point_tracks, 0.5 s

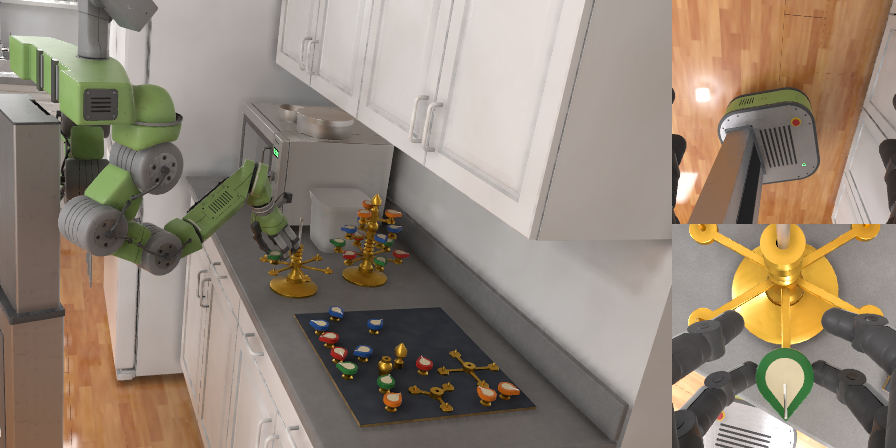R -147 67 1971, 21 71 67, 76 32 -57, 46, tips 18 -31 146, 18 31 146, -18 24 145, -18 -24 146. L -785 -29 2269, -13 93 34, 91 -2 41, 126, tips 18 74 147, 18 -74 147, -18 -74 147, -18 74 147. Base. Camera 893, 13 -93 -35
0: (266.4, 215.9, 1.890)
1: (269.9, 244.5, 1.990)
2: (288.0, 252.9, 1.952)
3: (0.018, -0.031, 0.146)
4: (0.018, 0.031, 0.146)
5: (-0.018, 0.024, 0.145)
6: (-0.018, -0.024, 0.146)
10: (75.2, 175.7, 2.228)
11: (100.0, 213.1, 2.299)
12: (49.0, 214.0, 2.239)
13: (0.018, 0.074, 0.147)
14: (0.018, -0.074, 0.147)
15: (-0.018, -0.074, 0.147)
16: (-0.018, 0.074, 0.147)
base: (0.000, 0.000, 0.000)

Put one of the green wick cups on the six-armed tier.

0: (266.0, 216.1, 1.889)
1: (269.5, 244.7, 1.989)
2: (287.5, 253.0, 1.951)
5: (-0.018, 0.007, 0.139)
6: (-0.018, -0.007, 0.140)
10: (74.9, 175.6, 2.227)
11: (99.8, 213.0, 2.298)
12: (48.7, 214.0, 2.239)
